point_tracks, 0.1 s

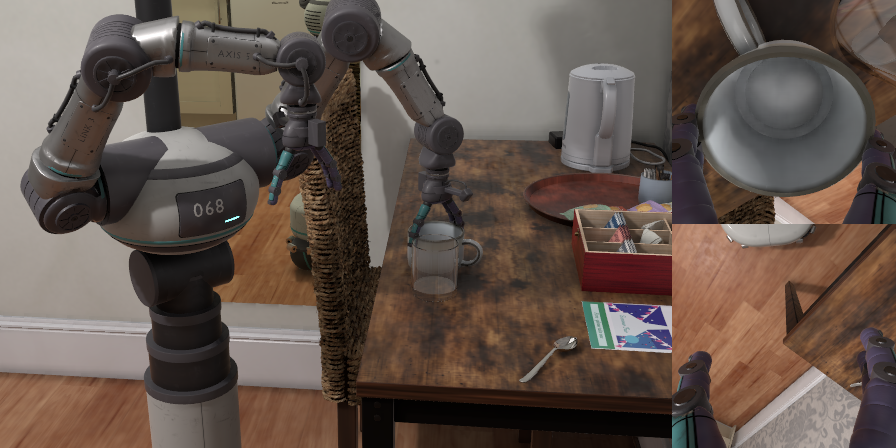R -41 -45 1182, 2 94 35, 80 -23 56, 83, tips 0 -50 96, 8 49 97, -8 49 97. L 163 17 1472, 1 94 35, -80 22 -56, 83, tips 0 52 95, 8 -51 96, -8 -50 96. Camera 600, -2 -94 -35
0: (300.6, 98.7, 1.140)
1: (270.8, 196.9, 1.153)
2: (334.8, 180.7, 1.211)
3: (0.000, -0.050, 0.096)
4: (0.008, 0.049, 0.097)
5: (-0.008, 0.049, 0.097)
10: (436.8, 162.9, 1.430)
11: (411.1, 240.7, 1.443)
12: (457.4, 226.3, 1.501)
13: (0.000, 0.052, 0.095)
14: (0.008, -0.051, 0.096)
15: (-0.008, -0.050, 0.096)

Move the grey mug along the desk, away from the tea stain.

0: (300.8, 98.7, 1.140)
1: (270.9, 196.9, 1.153)
2: (335.0, 180.7, 1.211)
10: (436.9, 163.2, 1.430)
11: (414.3, 240.0, 1.447)
12: (454.8, 227.4, 1.498)
13: (0.000, 0.012, 0.097)
14: (0.008, -0.016, 0.099)
15: (-0.008, -0.016, 0.099)
